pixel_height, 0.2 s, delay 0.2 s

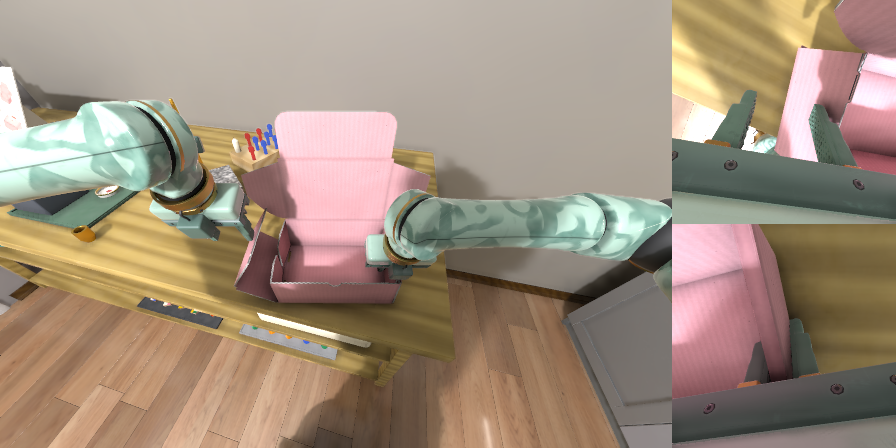R 107 405 268, -1 95 32, 100 2 -1, 13. L -191 305 271, 0 96 29, 100 0 0, 54. Base. Head 0 46. Camera 428, 0 72 70, 100 0 0

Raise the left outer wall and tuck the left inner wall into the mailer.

R385266012502500500499 L264231126507501500524 B500500500 E500500
